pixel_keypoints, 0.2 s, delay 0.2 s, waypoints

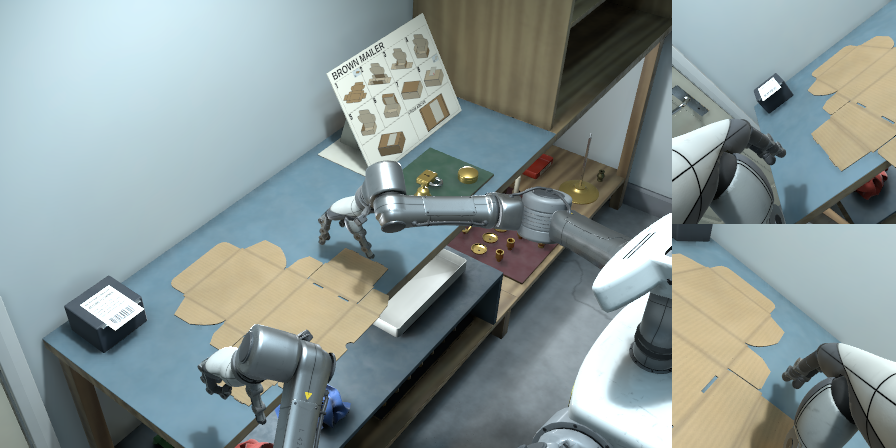R 22 50 1857, 8 79 61, -79 -32 52, 104, tips 9 -10 133, 26 112 135, 6 113 135, -11 43 72. L -171 303 1442, 3 77 64, 77 39 -50, 104, tips 9 10 133, 26 -112 135, 6 -112 135, -11 -43 71. Base. Camera 1289, -2 -77 -64

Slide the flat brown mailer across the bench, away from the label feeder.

R505469501531545501487518501t500500500i499500500m500500500r500500500 L391659562421748561376702556t500495501i500503500m500501500r500500501 B500499500
